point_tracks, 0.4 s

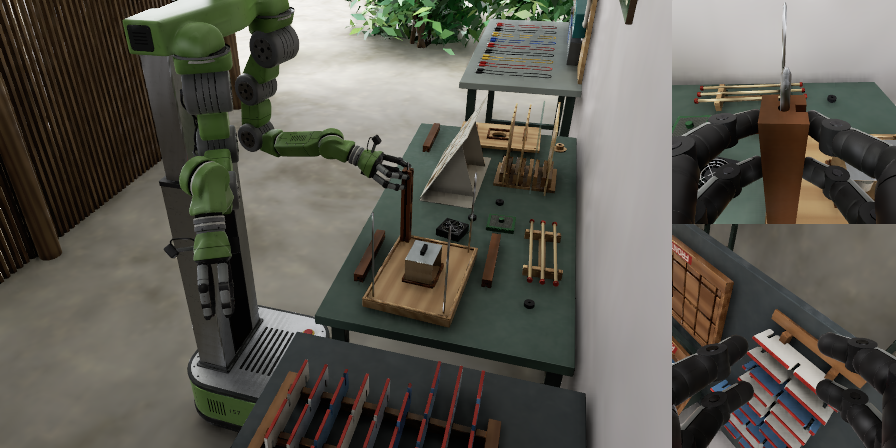R -224 164 1129, 12 99 -4, -10 5 99, 46, tips 18 -31 146, 18 31 147, -18 31 147, -18 -31 147. L 208 -136 1760, 88 44 -17, -40 50 -76, 21, tips 19 18 146, 18 -20 146, -18 -19 146, -18 18 146. Base. Camera 1085, -4 -84 -54
0: (211.3, 246.2, 1.134)
1: (216.6, 310.0, 1.096)
2: (219.9, 306.8, 1.162)
3: (0.018, -0.031, 0.146)
4: (0.018, 0.031, 0.147)
5: (-0.018, 0.031, 0.147)
6: (-0.018, -0.031, 0.147)
10: (368.6, 160.8, 1.781)
11: (402.2, 180.7, 1.744)
12: (406.5, 174.5, 1.776)
13: (0.019, 0.018, 0.146)
14: (0.018, -0.020, 0.146)
15: (-0.018, -0.019, 0.146)
16: (-0.018, 0.018, 0.146)
base: (0.000, 0.000, 0.000)

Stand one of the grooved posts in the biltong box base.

0: (211.3, 246.2, 1.134)
1: (216.5, 310.0, 1.096)
2: (219.9, 306.8, 1.162)
10: (368.6, 160.7, 1.781)
11: (401.3, 181.9, 1.739)
12: (407.2, 173.4, 1.783)
13: (0.019, 0.030, 0.146)
14: (0.018, -0.030, 0.146)
15: (-0.018, -0.030, 0.146)
16: (-0.018, 0.030, 0.146)
